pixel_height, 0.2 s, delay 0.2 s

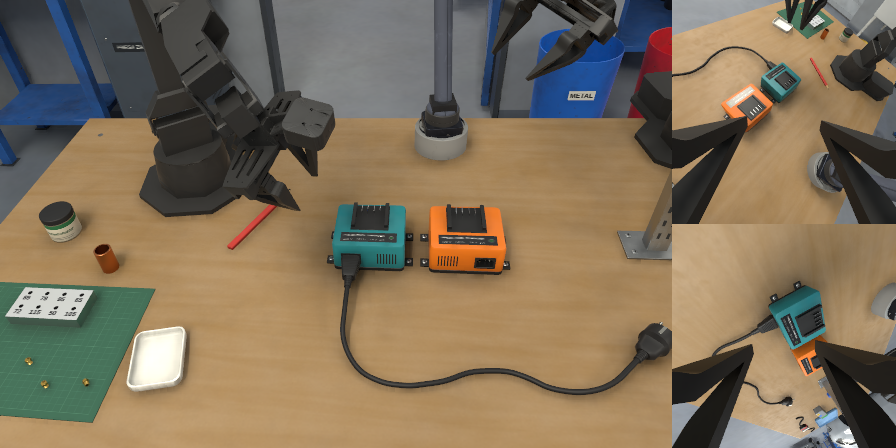R -74 445 571, 41 90 14, 41 -32 86, 56. L 226 355 715, -64 73 -23, -53 -21 82, 66. Camera 617, -5 67 74, 100 7 0

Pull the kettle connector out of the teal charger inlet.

R325209141470414512500
